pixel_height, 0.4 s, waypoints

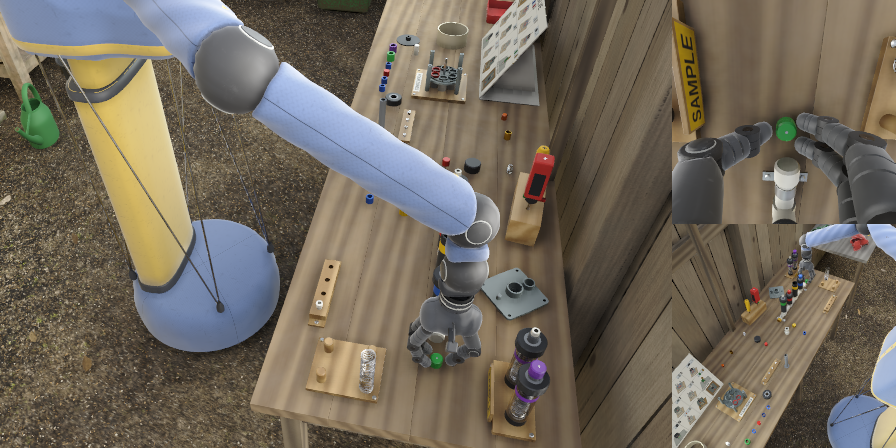R 208 988 629, -3 100 1, -98 -3 20, 27, tips 0 -25 177, 15 24 178, -15 24 178. Base. Camera 1019, 0 70 71, 100 0 0

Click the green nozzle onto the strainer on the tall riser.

R438357022500500500485t500508500i500492500m500492500 B500500500
